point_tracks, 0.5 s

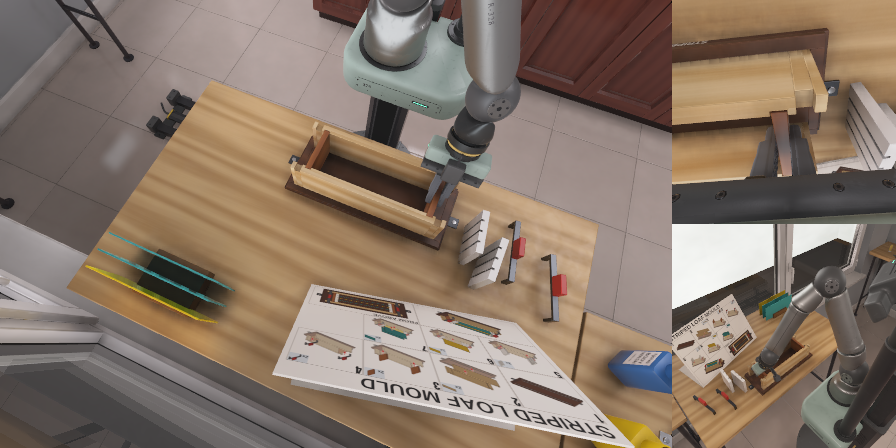R 202 -53 679, -16 64 75, 91 38 -13, 11. Base. Camera 701, 1 -33 -94
0: (460.9, 149.4, 0.589)
1: (427.2, 194.0, 0.681)
2: (441.8, 199.7, 0.677)
base: (0.000, 0.000, 0.000)

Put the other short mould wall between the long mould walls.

0: (460.6, 149.7, 0.590)
1: (424.0, 193.0, 0.683)
2: (444.7, 201.1, 0.677)
